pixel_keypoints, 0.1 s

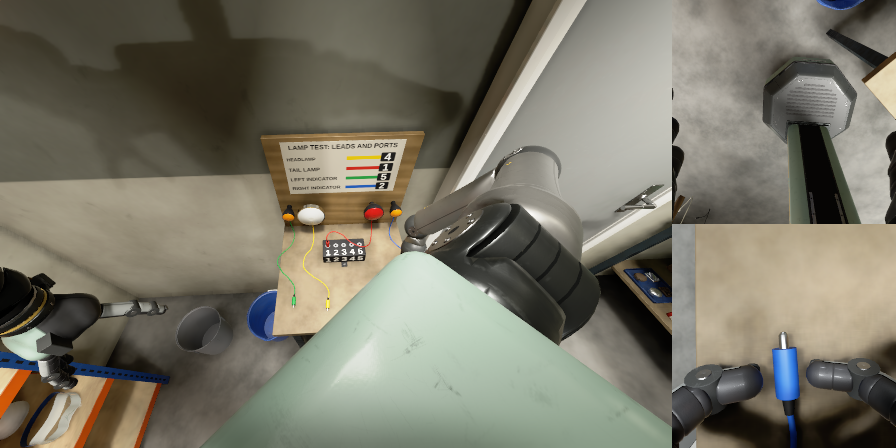R 249 283 814, 2 88 47, -99 8 -12, 24, tips 0 -21 127, 23 102 130, 0 20 130, -23 105 127. L -405 208 409, 0 62 78, 73 -54 43, 126, tips 0 76 145, 23 -74 147, 0 -74 147, -23 -74 147. Base. Head -43 52. Camera 1634, 0 -62 -79

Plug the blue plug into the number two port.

R570577507574613507559616506t500498504i500501499m500500501r500496503 L215639501 B500500500
